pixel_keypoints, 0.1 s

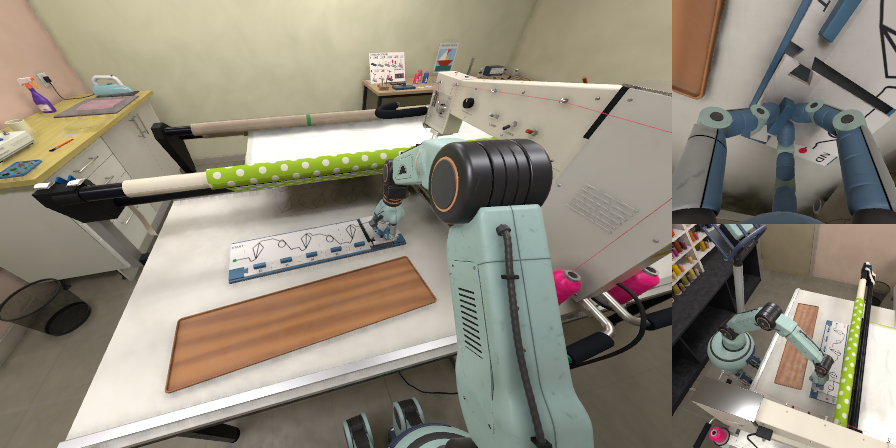R 173 34 799, 0 70 71, -27 -69 68, 10, tips 0 -13 143, 10 9 143, -11 8 144. Base. Head -14 44. Camera 630, 0 -72 -70

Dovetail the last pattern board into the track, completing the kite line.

R553476499549519496544507505t500522486i474480477m527481476
